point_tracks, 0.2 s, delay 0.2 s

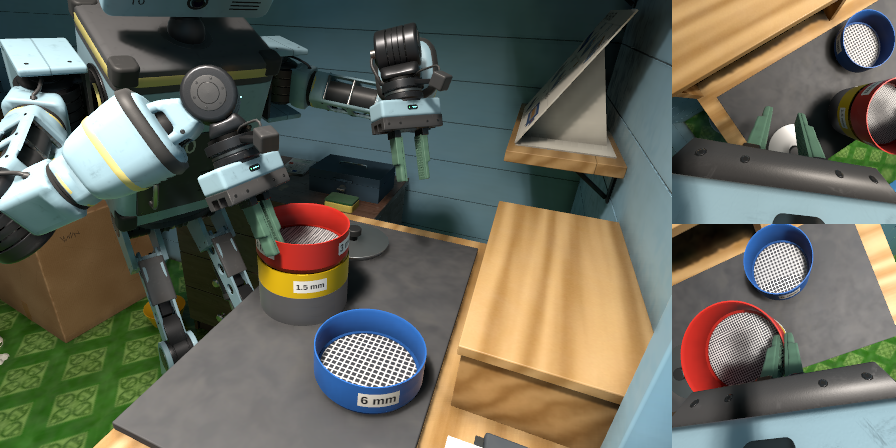R -86 29 589, 35 92 18, -55 36 -76, 4. L 130 -85 730, 13 99 7, -93 15 -34, 32. Camera 437, 3 -89 -45
0: (238.0, 161.5, 0.567)
1: (278.1, 240.8, 0.598)
2: (266.6, 247.7, 0.580)
10: (403.3, 101.3, 0.721)
11: (398.3, 174.3, 0.721)
12: (425.0, 171.0, 0.739)

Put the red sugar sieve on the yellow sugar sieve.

0: (238.3, 167.0, 0.571)
1: (277.4, 246.0, 0.600)
2: (267.9, 252.0, 0.585)
10: (403.3, 101.4, 0.721)
11: (398.4, 174.5, 0.721)
12: (425.0, 171.2, 0.738)
